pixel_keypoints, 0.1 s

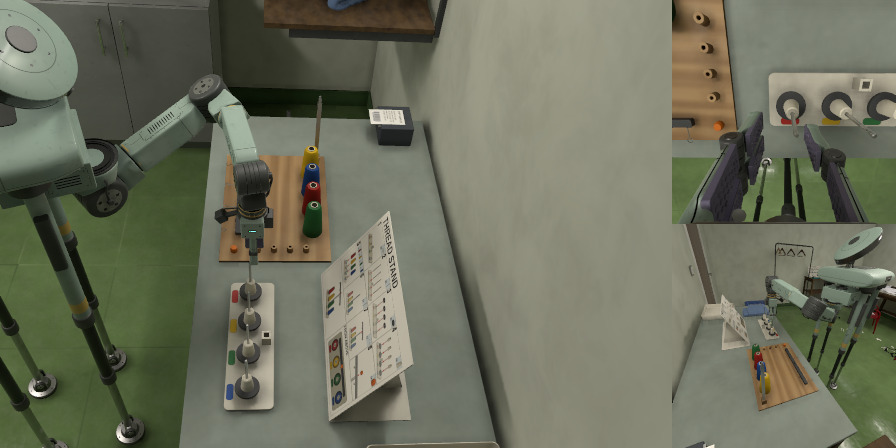R -199 65 1535, -7 66 75, 6 75 -66, 42. Base. Camera 2187, 8 -66 -74

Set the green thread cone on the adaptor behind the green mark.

R428468518431500520430535514 B500500500
